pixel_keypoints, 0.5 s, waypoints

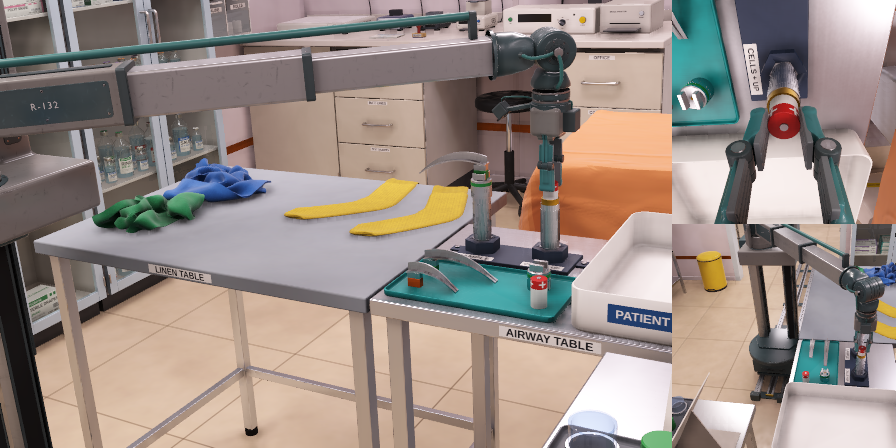R 377 -77 1573, 7 94 32, 54 -31 79, 25. Base. Camera 608, -7 -95 -32

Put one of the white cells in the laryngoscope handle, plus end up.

R712344503709448505716440500 B499500500
